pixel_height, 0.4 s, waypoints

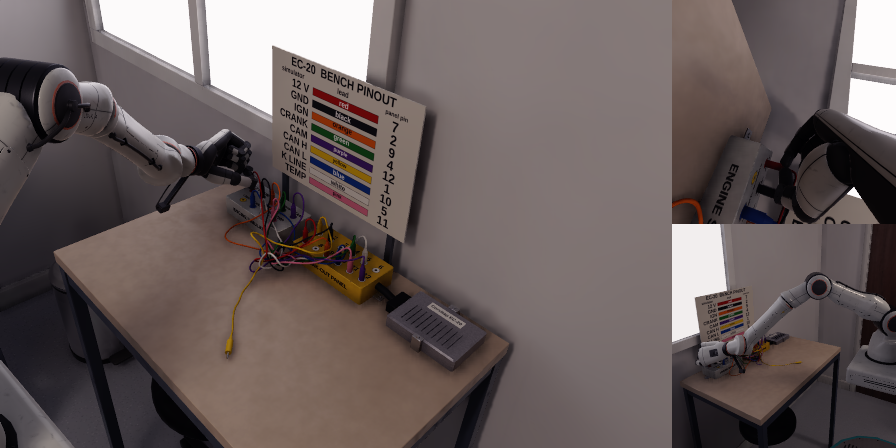R -152 702 1194, 85 48 22, -25 -2 97, 0, tips 21 56 154, 26 77 156, 9 64 90, -15 60 80, -31 59 72. Base. Camera 778, 4 57 82, 100 -6 0

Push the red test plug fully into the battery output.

R255189049497500501500t508525485i505477484m500500500r500500500l501500500 B500499500
